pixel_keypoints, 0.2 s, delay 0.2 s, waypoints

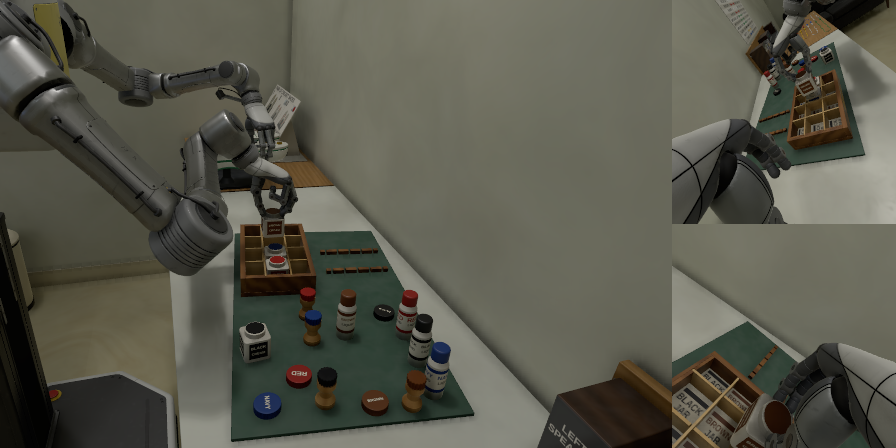R -155 -35 1132, -5 90 44, 96 -8 28, 31, tips 15 26 134, 26 74 135, 7 72 135, -11 47 60. L -241 -219 1413, -8 90 43, -63 -38 68, 60, tips 12 -13 134, 26 -89 136, 7 -89 135, -11 -44 71. Base. Camera 636, 7 -90 -43

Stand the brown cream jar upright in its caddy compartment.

R436423550430488550444488543t500515497i499493498m500493498r500499500 L422335499414387501429398497t500500500i500500500m500500500r500500500 B500501500
